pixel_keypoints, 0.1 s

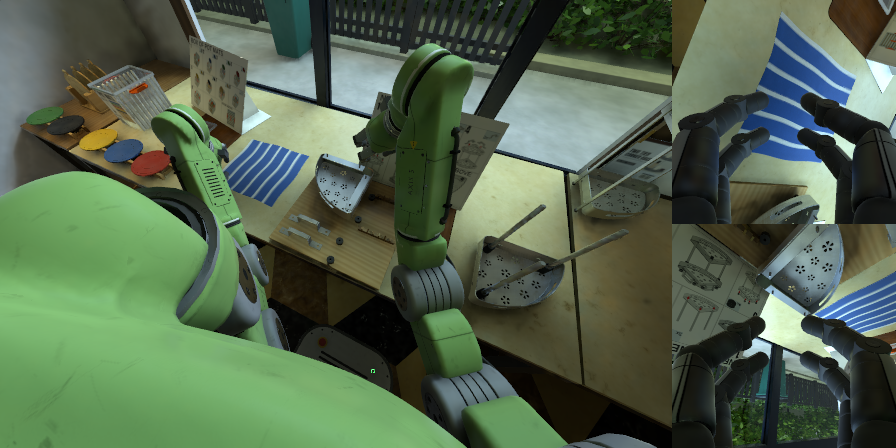R 93 -182 535, -11 -4 99, -95 30 -9, 30, tips 19 -23 147, 18 23 147, -18 23 147, -18 -23 147. L -359 -178 692, -21 3 98, 0 -100 3, 27, tips 18 21 147, 18 -21 147, -18 -21 147, -18 21 147. Base. Camera 677, -1 -53 -85

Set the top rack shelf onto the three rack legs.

R553356506546380505526388505i500500500m500500500r500500500 L369393507384402506383424506t500500500i500500500m500500500r500500500 B500539499
